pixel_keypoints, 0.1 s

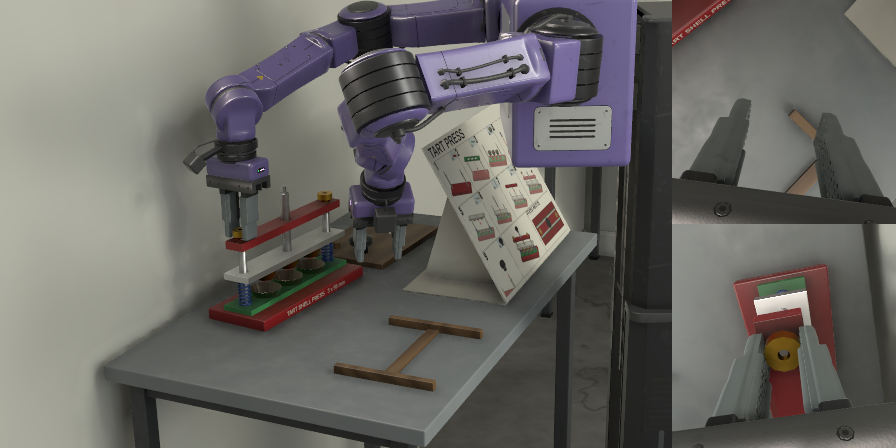R -156 10 1836, 3 95 30, -83 -15 54, 25. L 68 41 1799, -2 74 68, 99 -7 12, 50. Base. Camera 723, -4 -95 -30

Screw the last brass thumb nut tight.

R401402500406510502403505498 L545453500
